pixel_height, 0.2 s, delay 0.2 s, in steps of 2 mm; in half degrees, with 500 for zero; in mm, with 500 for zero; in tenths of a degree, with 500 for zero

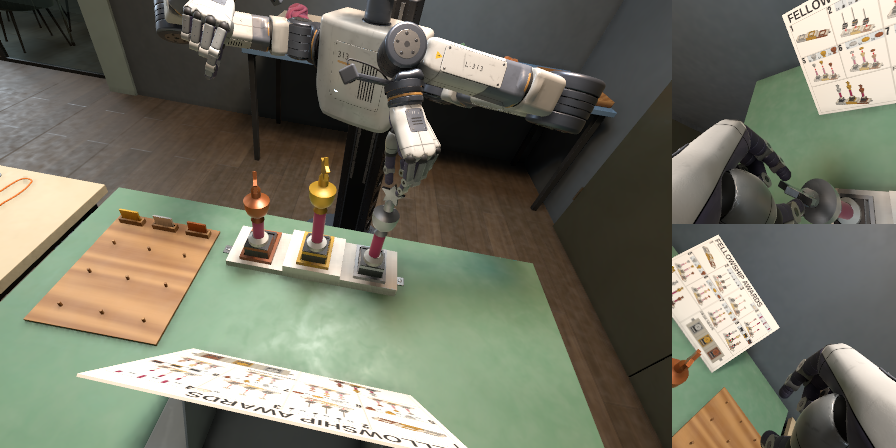R -206 246 639, -21 92 -34, 17 -31 -94, 22, tips 15 21 124, 15 73 126, 6 43 74, -10 40 66, -21 39 59. L 153 354 486, -1 100 1, -40 -1 92, 11, tips 15 -29 125, 15 -65 126, 6 -43 75, -10 -40 66, -21 -39 60. Base. Camera 1417, 8 69 72, 99 -12 0

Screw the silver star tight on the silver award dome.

R210069586500500500501t500499500i500500500m500500500r500500500l500500500 L395183532500388498501t500500500i500500500m500499500l500500500 B500500500
